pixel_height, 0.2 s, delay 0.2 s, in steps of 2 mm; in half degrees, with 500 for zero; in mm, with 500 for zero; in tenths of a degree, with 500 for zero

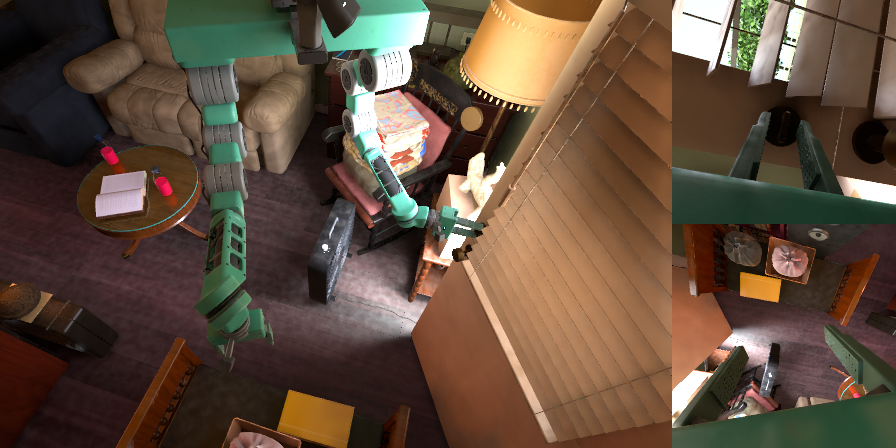R -186 878 274, 0 100 0, -98 0 -19, 104. L 493 958 665, 96 0 -29, 0 100 0, 34. Base. Camera 2087, 3 81 58, 100 -3 0

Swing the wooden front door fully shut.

R245343605 L509227565500499500501 B500500500
